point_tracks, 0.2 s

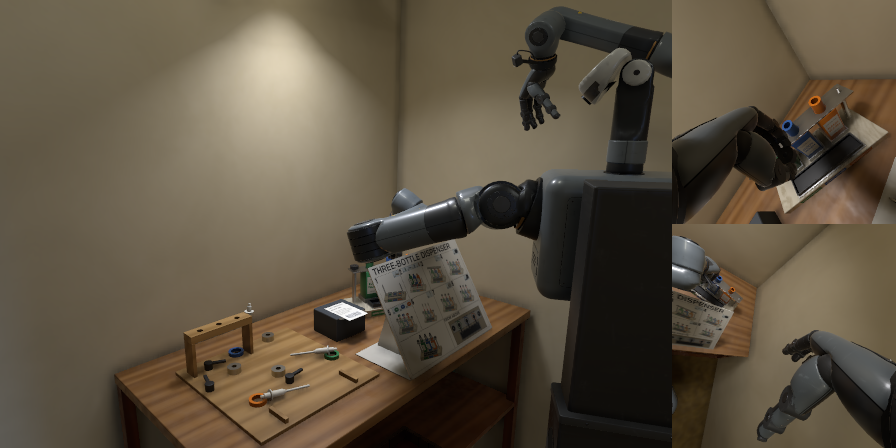R 540 -273 1220, 36 93 3, -11 1 99, 96, tips 17 -13 122, 29 106 123, 6 107 125, -18 107 121. L 195 103 1532, 0 98 22, 28 21 -94, 22, tips 17 -29 123, 25 -68 124, 6 -67 124, -13 -42 57. Base. Camera 653, -1 -97 -23
0: (525.1, 75.5, 1.216)
1: (553.9, 113.3, 1.163)
2: (529.4, 123.5, 1.278)
3: (0.017, -0.013, 0.122)
4: (0.029, 0.106, 0.123)
5: (0.006, 0.107, 0.125)
6: (-0.018, 0.107, 0.121)
10: (395.4, 218.8, 1.506)
11: (396.8, 256.2, 1.513)
12: (391.7, 252.6, 1.552)
13: (0.017, -0.029, 0.123)
14: (0.025, -0.068, 0.124)
15: (0.006, -0.067, 0.124)
16: (-0.013, -0.042, 0.057)
base: (0.000, 0.000, 0.000)

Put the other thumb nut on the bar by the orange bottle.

0: (525.0, 75.6, 1.217)
1: (553.8, 113.3, 1.163)
2: (529.4, 123.6, 1.278)
4: (0.029, 0.106, 0.124)
10: (403.2, 212.8, 1.534)
11: (404.3, 248.9, 1.549)
12: (399.8, 246.9, 1.572)
13: (0.018, -0.039, 0.120)
14: (0.024, -0.062, 0.123)
15: (0.006, -0.062, 0.122)
16: (-0.013, -0.041, 0.057)
